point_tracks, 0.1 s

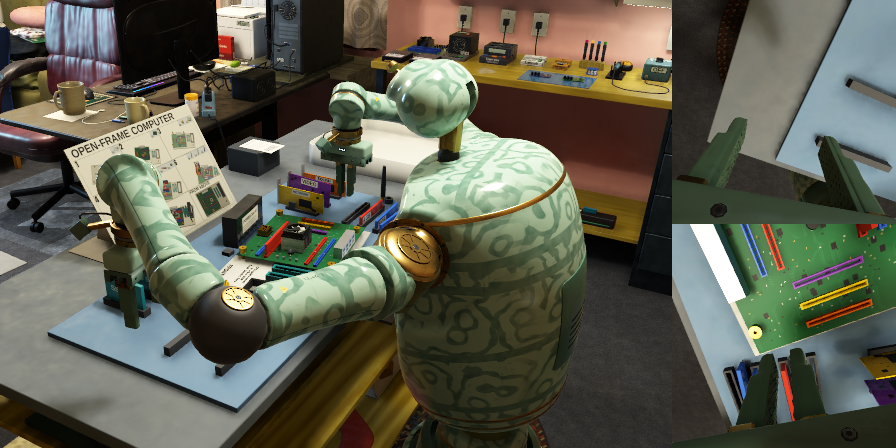R 22 -81 1622, -2 90 44, -90 -21 39, 13. L -296 130 1073, -2 90 44, 32 -41 85, 63. Base. Camera 1595, 2 -90 -44
0: (345.9, 139.9, 1.570)
1: (350.9, 189.9, 1.616)
2: (338.4, 187.3, 1.628)
10: (136.0, 237.9, 1.021)
11: (158.9, 293.2, 1.109)
12: (129.1, 320.9, 1.038)
base: (0.000, 0.000, 0.000)

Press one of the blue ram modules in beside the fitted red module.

0: (369.1, 138.4, 1.600)
1: (373.8, 187.5, 1.645)
2: (361.6, 184.8, 1.660)
10: (136.1, 237.9, 1.021)
11: (158.9, 293.2, 1.109)
12: (129.0, 320.8, 1.038)
